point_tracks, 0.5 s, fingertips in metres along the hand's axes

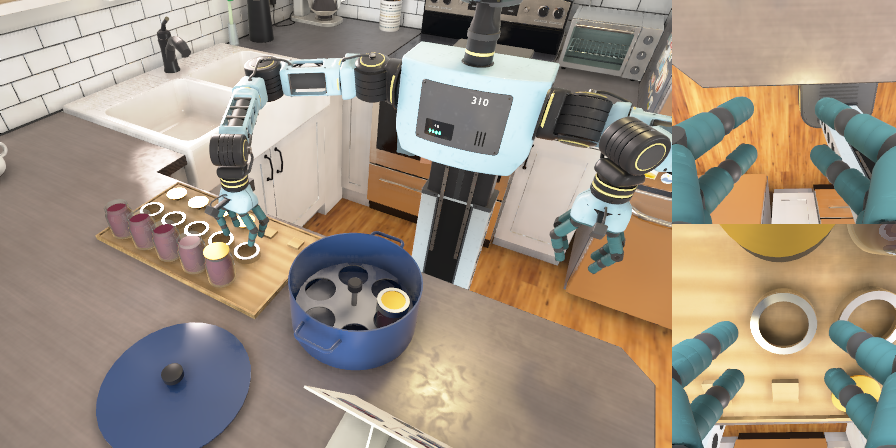R -220 18 1028, -1 77 63, -86 -33 39, 57, tips 19 -37 131, 19 37 131, -19 37 131, -19 -37 131. L 437 55 776, -1 77 63, -85 -34 40, 38, tips 18 27 131, 19 -27 131, -19 -27 131, -19 27 131. Base. Camera 754, 1 -77 -64
0: (235.4, 189.3, 0.952)
1: (255.3, 236.2, 1.013)
2: (230.0, 225.4, 1.043)
3 thumb: (0.019, -0.037, 0.131)
4 index: (0.019, 0.037, 0.131)
5 middle: (-0.019, 0.037, 0.131)
6 ring: (-0.019, -0.037, 0.131)
10: (604.9, 199.8, 0.700)
11: (560.9, 247.8, 0.788)
12: (595.8, 259.6, 0.765)
13 thumb: (0.018, 0.027, 0.131)
14 index: (0.019, -0.027, 0.131)
15 middle: (-0.019, -0.027, 0.131)
16 ring: (-0.019, 0.027, 0.131)
base: (0.000, 0.000, 0.000)

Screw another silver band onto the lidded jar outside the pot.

0: (238.7, 209.2, 0.987)
1: (257.9, 253.5, 1.048)
2: (233.1, 242.4, 1.078)
10: (604.9, 199.8, 0.700)
11: (561.0, 247.9, 0.788)
12: (595.6, 259.6, 0.765)
14 index: (0.019, -0.028, 0.131)
